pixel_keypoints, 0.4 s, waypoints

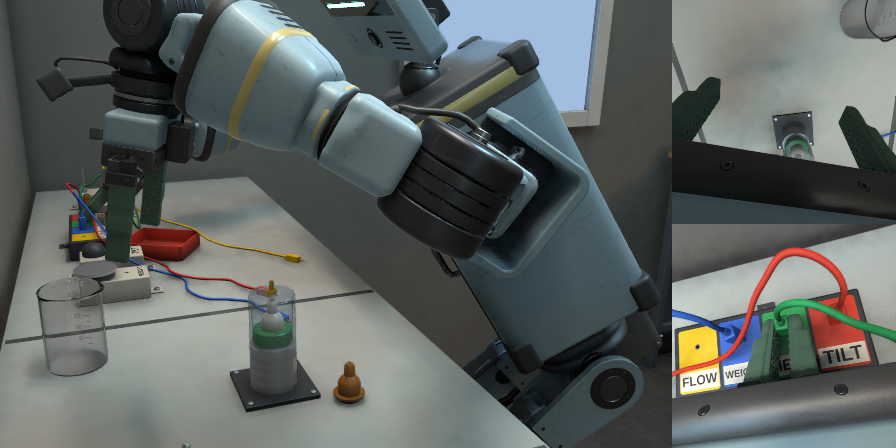R -482 -20 1296, -66 75 -3, -35 -27 90, 10. L -200 5 670, -17 95 27, -2 -28 96, 110. Base. Camera 1273, 1 -96 -29

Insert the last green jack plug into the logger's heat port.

R293414500252488494251478506 L313329500316481500281537500 B500500500
